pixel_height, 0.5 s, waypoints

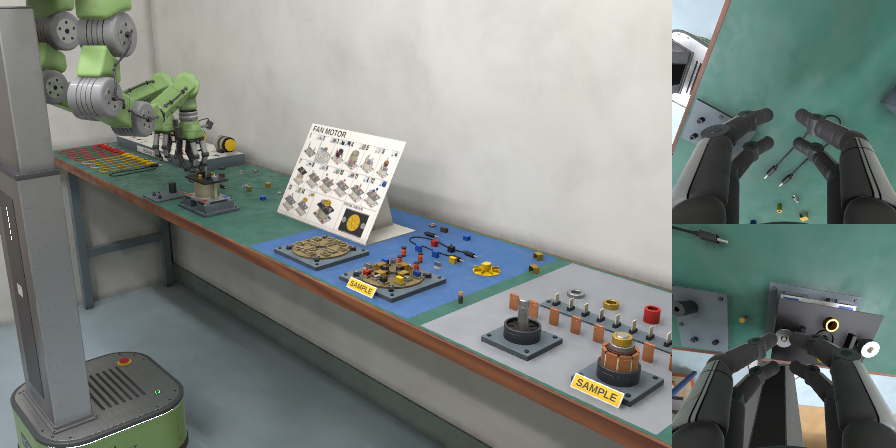R -467 509 2225, 2 100 1, 76 -1 -66, 12, tips 18 -14 147, 18 14 146, -18 14 146, -18 -13 146. L -612 533 2502, 0 100 0, 32 0 95, 23, tips 19 19 146, 18 -20 146, -18 -19 146, -18 19 146. Base. Camera 641, 0 30 95, 100 2 0

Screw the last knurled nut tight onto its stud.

R192165129500637501501t500500500i500500501m500500500r500500500 L167155108500500500499t501500500i500500500m500500500r500500500 B500500500
